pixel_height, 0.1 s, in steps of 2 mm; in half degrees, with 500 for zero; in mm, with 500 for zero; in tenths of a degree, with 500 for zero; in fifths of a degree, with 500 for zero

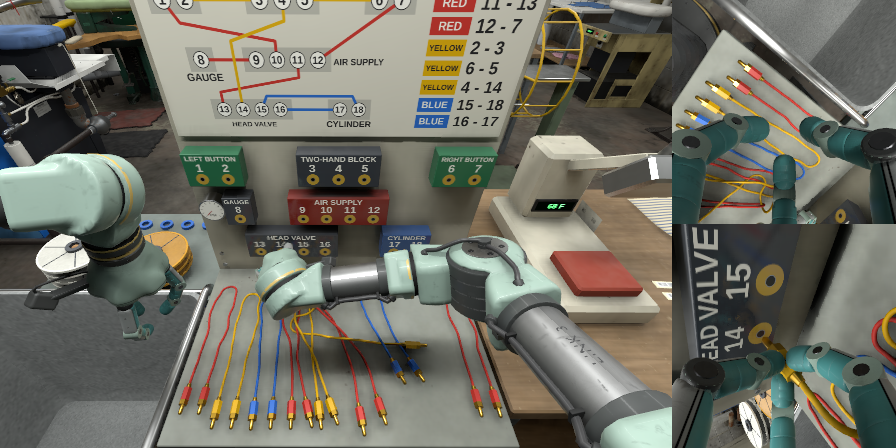R -120 543 496, -20 61 77, -28 72 -64, 7, tips 0 -8 144, 11 5 145, -13 6 145. L -284 432 292, -13 99 5, -93 -14 34, 27, tips 0 22 146, 19 -10 146, -19 -10 146. Base. Head 0 40. Camera 1530, 0 65 76, 100 0 0

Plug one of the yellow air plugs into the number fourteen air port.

R281259494501500500498t499501500i478499488m525493484 L149313549500500500501t500499499i500500500m500500500 B500500500
